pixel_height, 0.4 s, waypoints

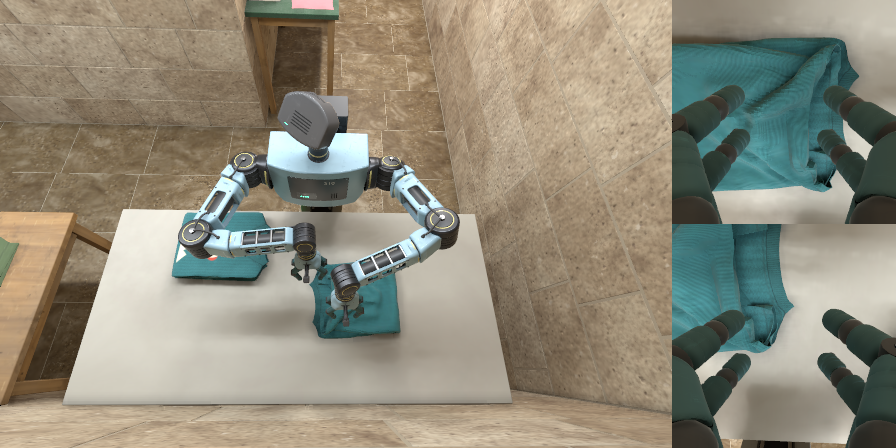R -56 1040 276, 4 98 -20, -100 3 -2, 53, tips 19 -35 131, 19 34 131, -19 35 131, -19 -35 131. L 62 1038 151, 5 97 -22, -100 4 -2, 54, tips 19 35 131, 19 -35 131, -19 -35 131, -19 35 131. Base. Camera 1226, 3 91 40, 100 -3 0

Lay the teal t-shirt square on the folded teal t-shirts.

R329272056523497497501t500500500i500500500m500501500r500499500 L330325056525497498501t500500500i500499500m500499500r500500500
